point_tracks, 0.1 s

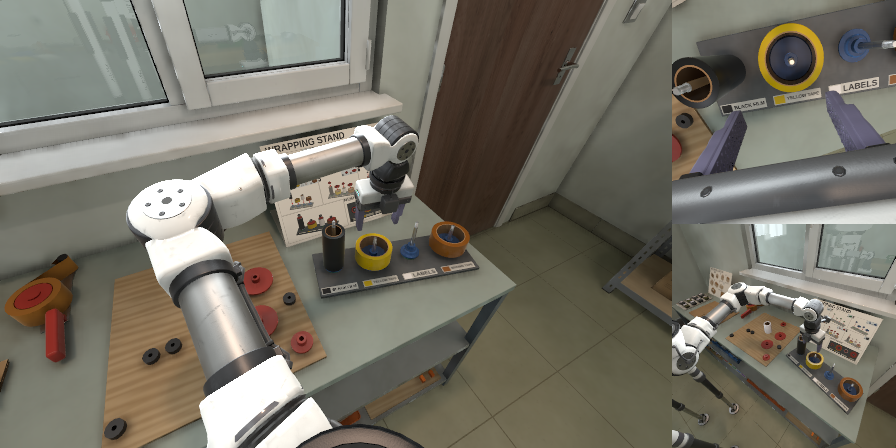R 96 -7 689, -2 63 78, 97 -18 17, 78. Base. Camera 658, 0 -74 -67
0: (384.2, 182.4, 0.596)
1: (356.3, 224.0, 0.681)
2: (395.9, 216.5, 0.698)
base: (0.000, 0.000, 0.000)

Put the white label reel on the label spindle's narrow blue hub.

0: (356.8, 189.1, 0.587)
1: (332.0, 231.5, 0.669)
2: (372.7, 223.7, 0.687)
